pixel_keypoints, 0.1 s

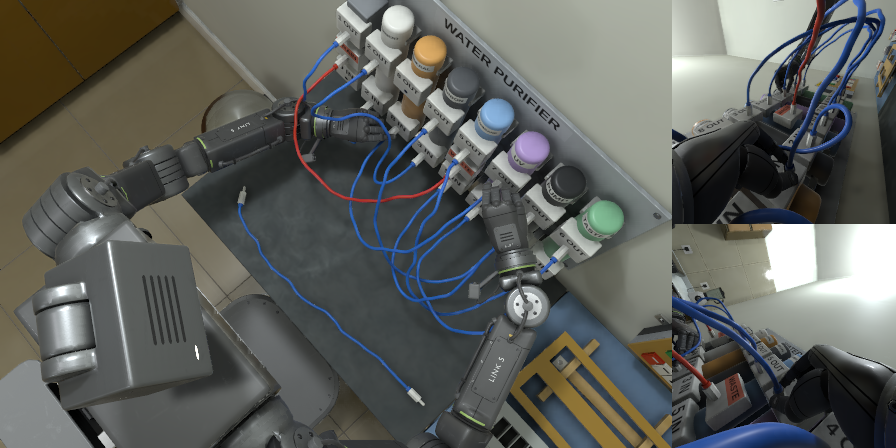R 261 -55 1025, 7 -69 72, -40 -68 -62, 2, tips 14 29 104, 14 49 105, 6 38 53, -8 36 47, -18 35 43. L 104 -178 1225, 90 1 44, -43 -20 88, 2, tips 12 -28 104, 14 -49 106, 6 -38 52, -9 -36 47, -19 -35 42. Base. Camera 1286, 0 -26 -97

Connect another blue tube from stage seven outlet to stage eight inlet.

R662526500654455499652445502t506532483i506469482m500500500r500500500l500500500 L498359501550364499553365503t504466482i507536477m500500500r500501500l500500500 B500500500
